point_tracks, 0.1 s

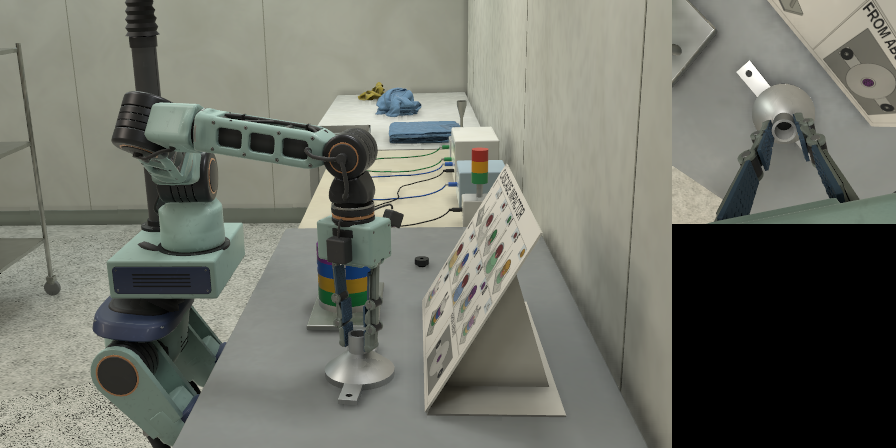R 34 168 1260, 5 96 27, 83 11 -55, 31. Base. Camera 1442, -4 -96 -28
0: (354.1, 258.2, 1.227)
1: (343.5, 329.7, 1.274)
2: (371.7, 335.9, 1.246)
base: (0.000, 0.000, 0.000)

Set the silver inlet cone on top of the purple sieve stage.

0: (354.3, 252.9, 1.226)
1: (346.0, 325.2, 1.270)
2: (369.3, 330.2, 1.247)
